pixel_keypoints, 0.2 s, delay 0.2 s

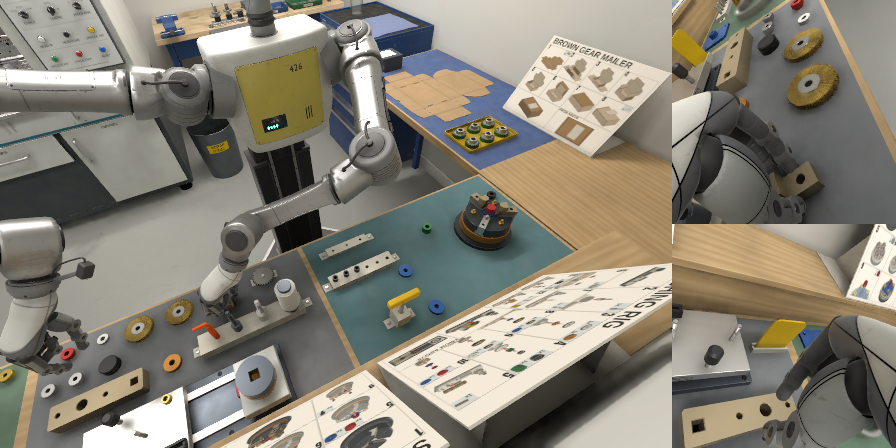R -496 245 575, 7 66 75, -28 73 -62, 10, tips 16 33 135, 17 71 136, 7 47 81, -11 43 71. L -286 206 796, 6 66 75, 74 -53 40, 17, tips 16 -33 133, 25 -66 135, 6 -66 135, -11 -44 67. Camera 732, -6 -66 -75

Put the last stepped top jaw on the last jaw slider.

R185654500246679503231706497t500500500i500500500m500500500r500500500 L371565460393599462385609467t501481494i499510497m500509496r500499495
